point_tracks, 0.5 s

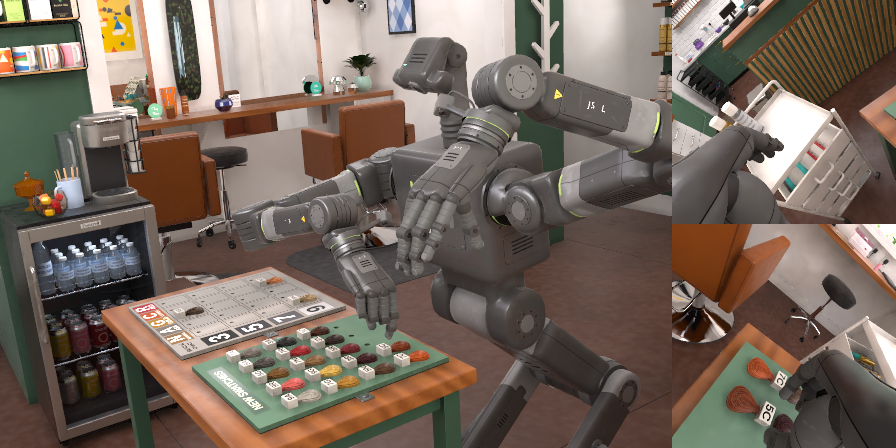R 79 184 1313, 8 96 26, 53 18 -83, 20, tips 15 22 124, 15 72 126, 7 43 74, -10 40 66, -21 39 60. L 133 34 928, 8 96 26, 84 -20 50, 96, tips 15 12 123, 21 -106 124, 4 -106 125, -13 -107 122, -28 -104 102. Base. Camera 1430, -8 -96 -26
0: (374.5, 262.2, 1.282)
1: (372.6, 322.7, 1.330)
2: (385.7, 329.3, 1.297)
3: (0.015, 0.022, 0.124)
4: (0.015, 0.072, 0.126)
5: (0.007, 0.043, 0.074)
6: (-0.010, 0.040, 0.066)
7: (-0.021, 0.039, 0.060)
10: (436.2, 156.5, 0.897)
11: (474.9, 240.3, 0.957)
12: (403.9, 260.8, 0.899)
13: (0.015, 0.012, 0.123)
14: (0.021, -0.106, 0.124)
15: (0.004, -0.106, 0.125)
16: (-0.013, -0.107, 0.122)
17: (-0.028, -0.104, 0.102)
base: (0.000, 0.000, 0.000)

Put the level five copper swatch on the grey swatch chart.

0: (376.4, 265.6, 1.278)
1: (374.6, 326.4, 1.325)
2: (387.6, 333.0, 1.292)
5: (0.006, 0.043, 0.074)
7: (-0.022, 0.040, 0.059)
10: (435.8, 156.5, 0.898)
11: (474.6, 240.3, 0.958)
12: (403.6, 260.7, 0.900)
